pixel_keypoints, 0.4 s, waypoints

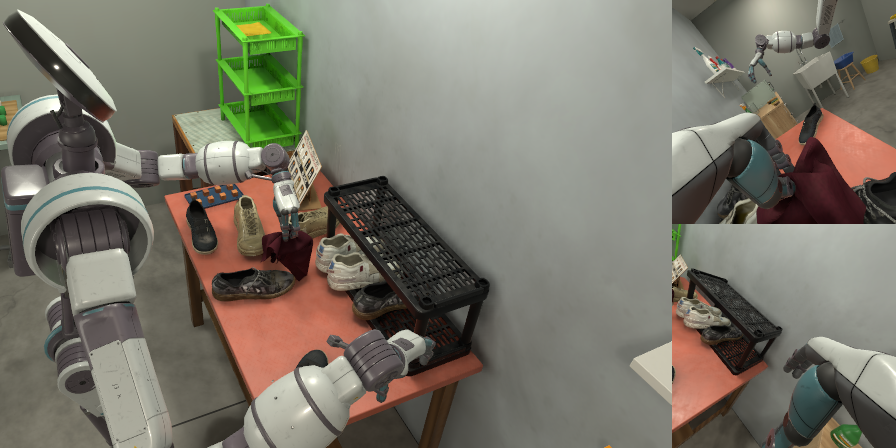R 140 324 1258, 5 70 71, 68 -55 49, 108, tips 21 -6 153, 30 122 155, 6 122 154. L -154 33 1871, 6 92 40, -42 -34 84, 2, tips 22 -38 153, 32 -62 155, 7 -59 154. Base. Camera 1399, 7 -79 -61

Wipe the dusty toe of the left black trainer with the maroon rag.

R565676500543754499582692501t500499500i500499500m500500500 L442455529442507522443509526t502475492i497517492m500506497 B500500500
